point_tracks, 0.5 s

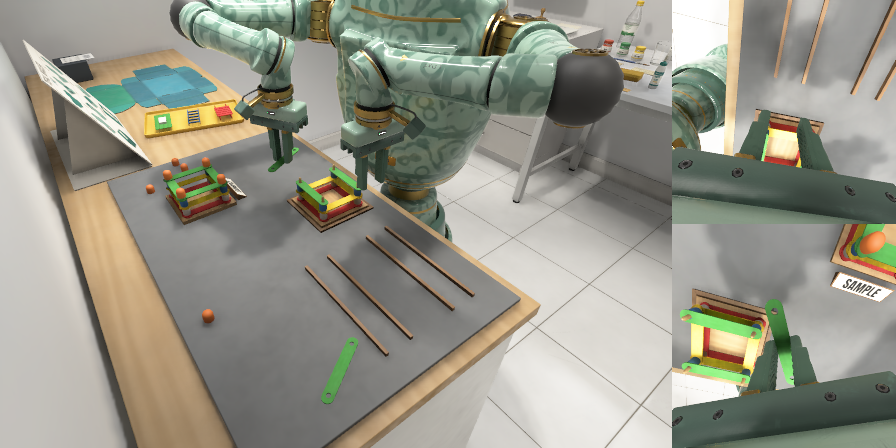R -115 -148 871, 1 78 63, -90 -26 34, 17. L 67 -86 775, 2 78 63, -82 37 -44, 33. Base. Camera 550, -2 -78 -63
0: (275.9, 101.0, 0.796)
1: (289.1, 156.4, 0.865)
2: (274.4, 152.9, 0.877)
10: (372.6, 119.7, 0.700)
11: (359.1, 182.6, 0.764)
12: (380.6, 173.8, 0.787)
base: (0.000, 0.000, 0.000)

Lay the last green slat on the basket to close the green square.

0: (315.8, 101.6, 0.790)
1: (324.4, 157.5, 0.858)
2: (313.6, 153.7, 0.872)
10: (379.0, 124.5, 0.683)
11: (364.7, 188.4, 0.747)
12: (386.5, 179.2, 0.770)
